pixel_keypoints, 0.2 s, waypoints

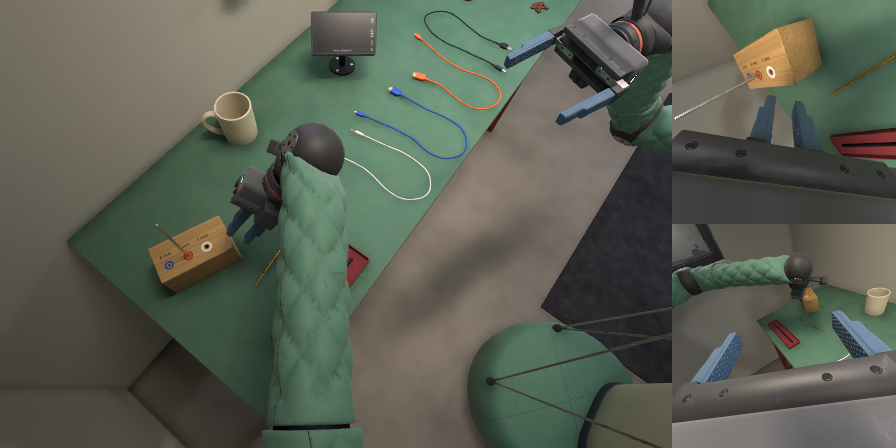R 292 -198 542, -89 46 -1, -43 -82 39, 110. L -163 14 650, -63 54 56, 78 42 47, 22. Camera 737, 1 -41 -91

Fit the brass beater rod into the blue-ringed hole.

R773238500730342500673251499 L450440524424509522401507499
